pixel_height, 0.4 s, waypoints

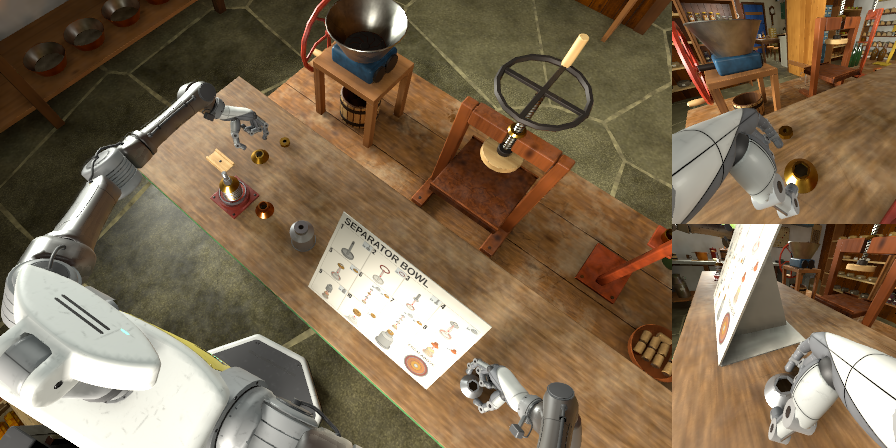R 356 1145 53, -49 87 -6, -9 2 100, 37, tips 13 14 126, 16 87 127, 7 47 80, -11 43 71. L -265 1107 793, 26 87 -43, -84 -2 -55, 38, tips 13 -13 128, 16 -88 129, 7 -47 80, -11 -44 71. Base. Camera 1155, 0 91 41, 100 0 0

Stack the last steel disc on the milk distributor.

R469386002500500500479t501506496i500491496m500500500r500500500 L254142047500500500501t500500500i500500501m500500500r500500500 B500500500
